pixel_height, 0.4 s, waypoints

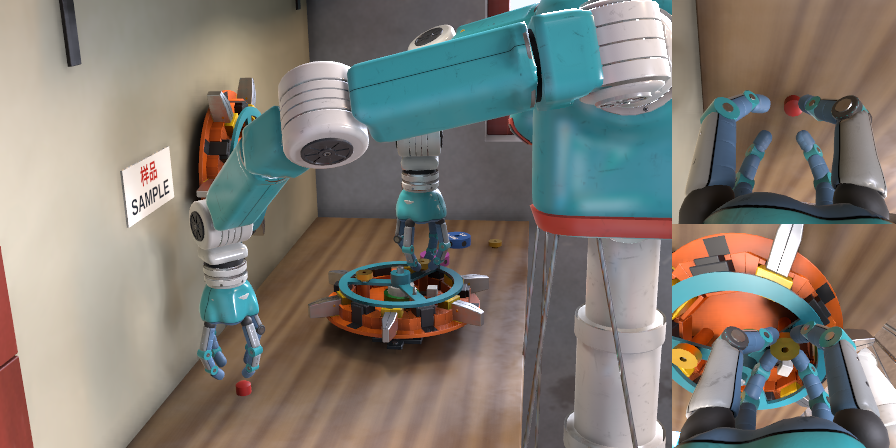R 122 490 1382, 0 100 0, 81 -1 -58, 21, tips 0 -16 123, 17 0 123, 0 19 123, -17 0 123. L -171 546 1135, 0 100 1, 67 -1 74, 41, tips 0 27 123, 26 0 123, 0 -27 123, -27 0 123. Base. Camera 592, -1 29 96, 100 5 0

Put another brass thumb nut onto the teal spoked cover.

R420260102500609500485t500511494i485500493m500483492r515500493 L233363045500500500501t500500500i501500500m500500500r500500500 B500500500
